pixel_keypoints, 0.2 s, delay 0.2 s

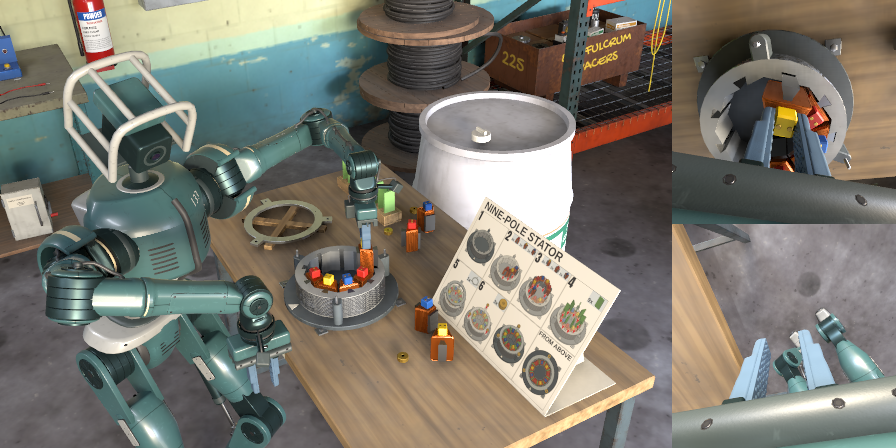R -138 306 1407, 6 85 53, -90 27 -34, 30. L 72 41 1775, 5 85 53, 12 52 -85, 20. Base. Camera 1130, -5 -85 -53

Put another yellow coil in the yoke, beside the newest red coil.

R421663500 L526464502528530507527524498
